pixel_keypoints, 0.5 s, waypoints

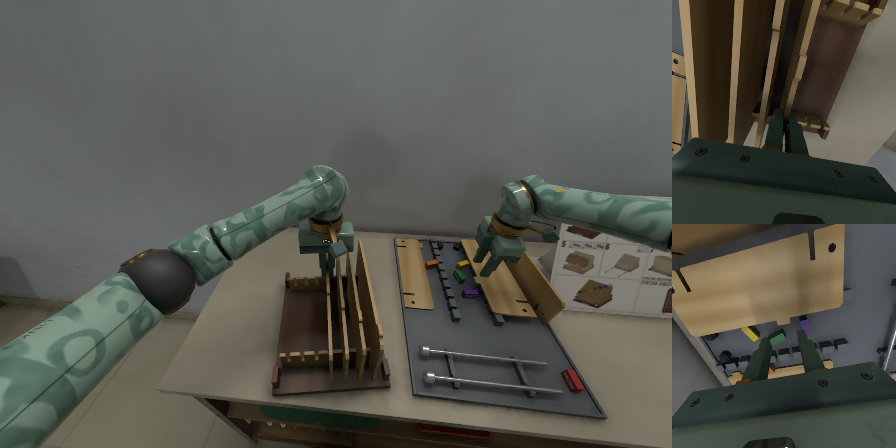R 379 108 606, -2 77 64, -9 63 -77, 36. L -20 108 544, 0 83 56, -100 4 -5, 5. Base. Head 0 39. Camera 1340, 0 -78 -63

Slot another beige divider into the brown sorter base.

R666508500640548500648573500 L489512515487573514495572513 B500500500
